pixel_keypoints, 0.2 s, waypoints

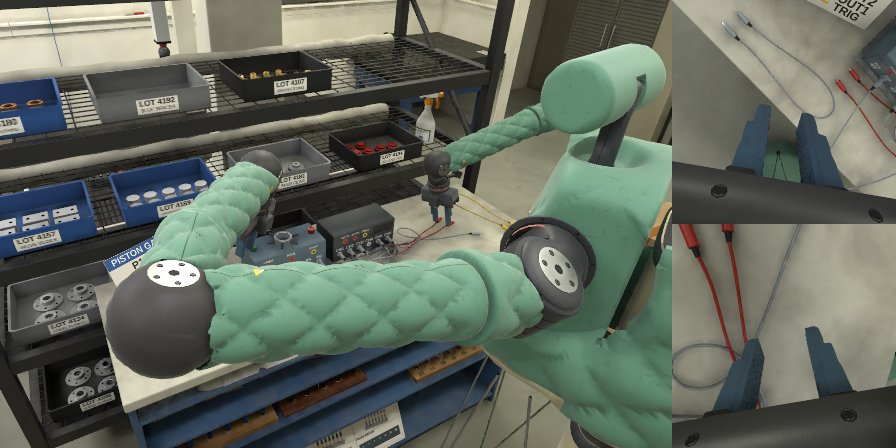R 350 -17 1618, 19 79 58, 76 26 -60, 36. L -203 53 1089, -26 74 62, 45 -48 76, 23. Camera 957, 3 -84 -55

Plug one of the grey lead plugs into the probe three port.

R615442512610484512621493507 L417473501414526501403541501
